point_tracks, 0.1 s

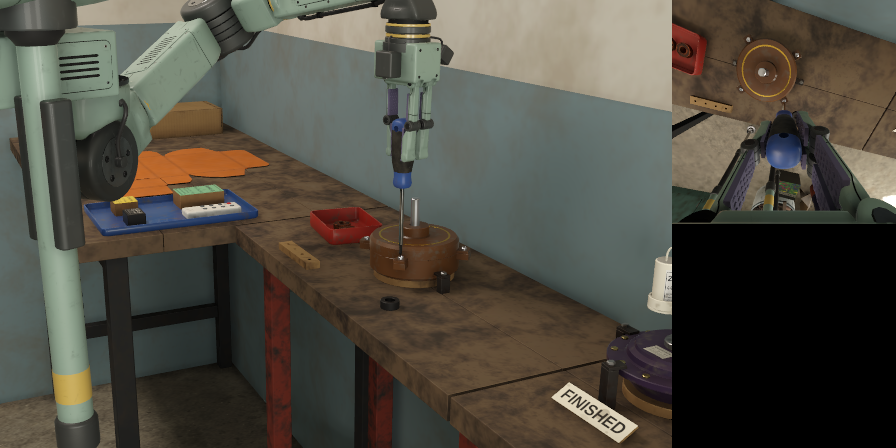R 98 -114 1296, -1 96 27, 65 22 -73, 31. Base. Camera 1282, 0 -96 -28
0: (406.0, 59.9, 1.263)
1: (390.8, 141.5, 1.314)
2: (415.5, 146.9, 1.277)
base: (0.000, 0.000, 0.000)

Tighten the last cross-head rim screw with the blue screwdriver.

0: (404.7, 59.9, 1.263)
1: (388.5, 143.1, 1.303)
2: (416.3, 145.2, 1.289)
